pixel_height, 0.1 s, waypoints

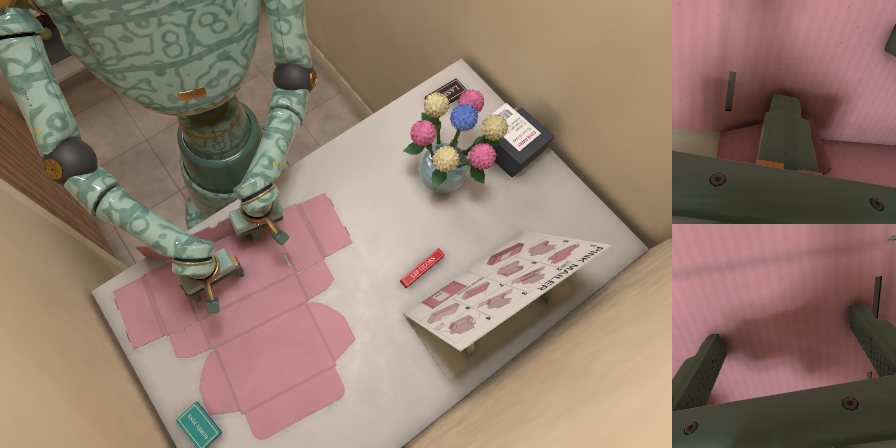R -282 1133 281, 1 100 -1, -85 0 -53, 99. L -202 1128 401, -16 98 -8, -87 -18 -46, 0. Base. Camera 1148, -1 94 35, 100 1 0

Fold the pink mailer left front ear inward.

R219284001501499501502 L255233020500500500501 B500500500
